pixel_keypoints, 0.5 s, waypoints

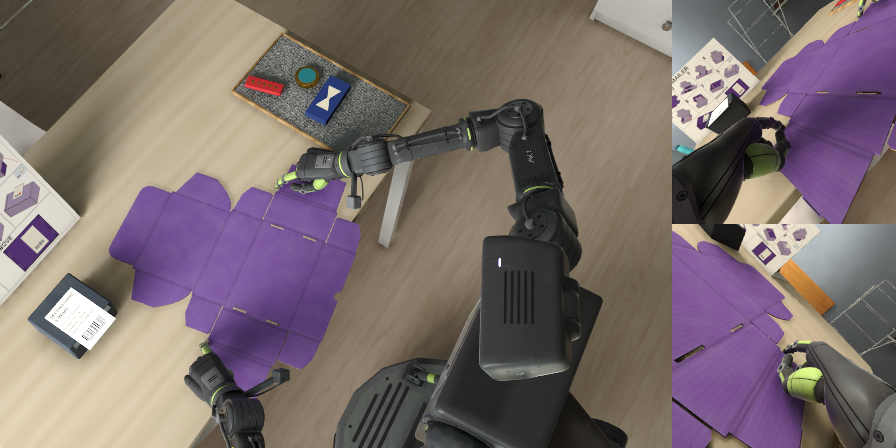R -66 -80 1725, -23 37 90, -95 -28 -12, 0, tips 32 78 94, 29 111 121, 5 40 64, -10 37 59, -22 38 55. L -240 303 1536, -13 30 95, 61 78 -16, 0, tips 32 -78 94, 29 -110 121, 5 -40 64, -10 -38 59, -22 -37 55. Base. Camera 2306, 4 -42 -91

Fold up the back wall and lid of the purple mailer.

R510430494501466495493462495t501500501i500495502m500500500r500500500l500500500 L379714500383731500377718500t501500500i500501500m500500501r500501500l500500501 B500500500
